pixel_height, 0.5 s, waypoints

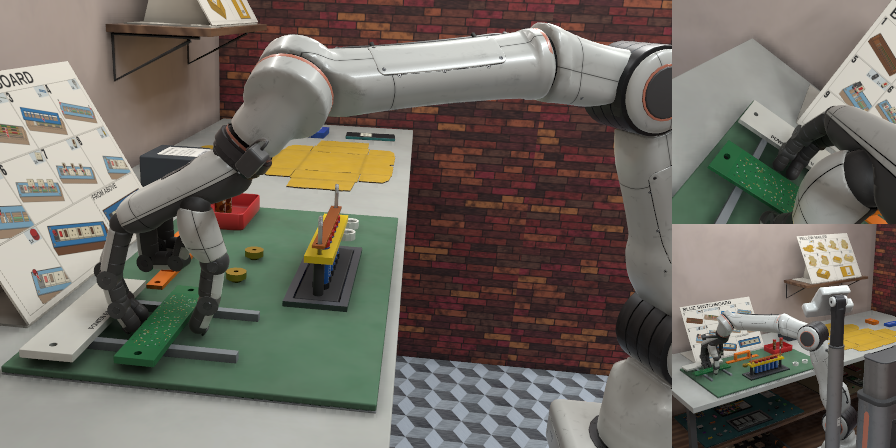R -176 336 695, 0 100 -1, -99 0 12, 52, tips 21 30 176, 34 103 178, 9 103 177, -14 57 94, -31 55 85. Base. Camera 368, 1 30 95, 100 -4 0

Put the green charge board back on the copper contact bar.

R165314033500500500490t500505500i500495500m500494500r500500500l500500500 B500500500
